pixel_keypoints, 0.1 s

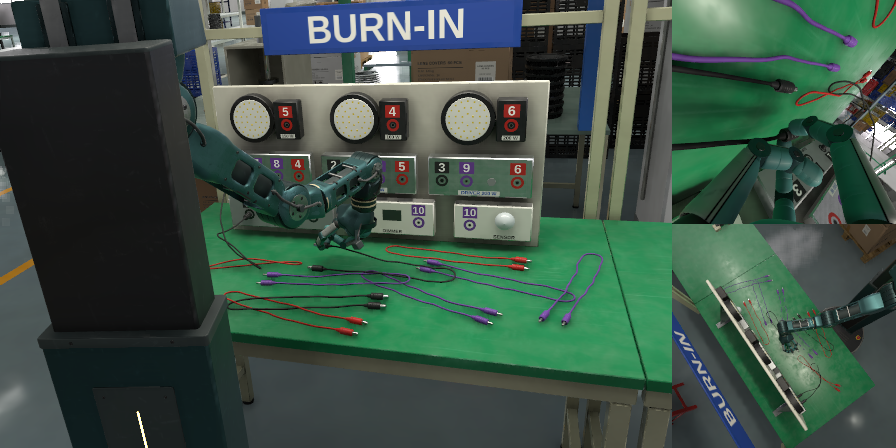R -23 55 1494, -60 58 55, -70 -72 0, 23, tips 0 30 106, 13 8 150, -12 7 149. Base. Camera 676, -7 -92 -39

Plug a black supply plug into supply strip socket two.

R516490497491536499483524499i479488485m521488485 B500500500
